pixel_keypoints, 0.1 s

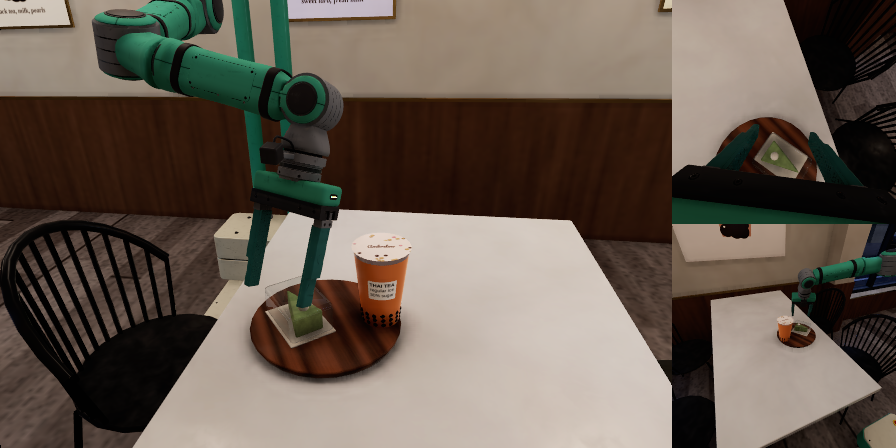R -87 95 697, -20 97 12, -83 -23 51, 91. Camera 1249, -3 -90 -43

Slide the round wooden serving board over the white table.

R447506470465653449398599489
